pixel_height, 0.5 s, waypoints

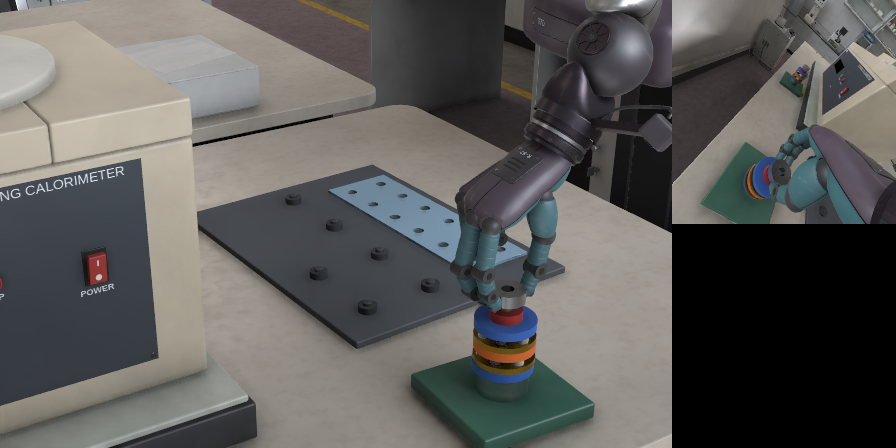R 155 501 912, 0 100 0, -88 0 -48, 28, tips 15 22 124, 24 65 125, 6 65 125, -10 41 59, -21 39 53. Base. Camera 631, 0 43 90, 100 1 0

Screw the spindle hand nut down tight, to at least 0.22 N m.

R505288130500629500485t501514497i499495499m500493498r500501498l500501499 B500500500
